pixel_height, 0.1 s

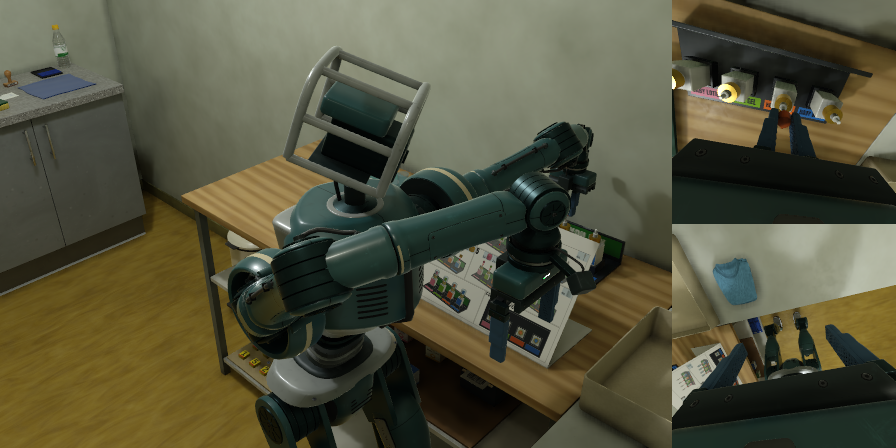R 238 628 763, 0 100 0, -73 0 -69, 110. L 587 919 1623, 0 100 0, 69 0 -73, 17. Base. Camera 1073, -2 50 87, 100 4 0

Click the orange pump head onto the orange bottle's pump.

R522331446 L566211145500498500483 B500500500
